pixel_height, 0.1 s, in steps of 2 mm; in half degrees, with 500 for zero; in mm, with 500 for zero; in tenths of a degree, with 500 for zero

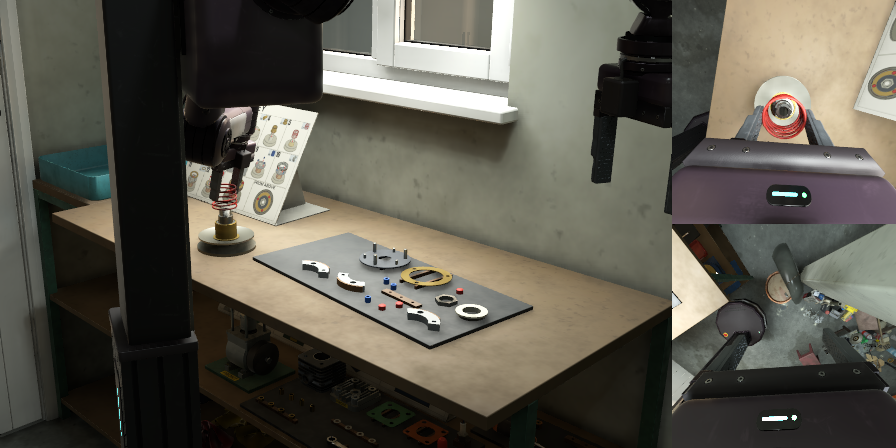R 315 239 857, 0 100 0, 33 0 -94, 110. L -251 532 1854, -21 97 15, 57 0 82, 57. Base. Camera 1466, 0 31 95, 100 0 0

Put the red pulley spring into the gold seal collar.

R636185614500500500500 L224197459500500500490 B500500500
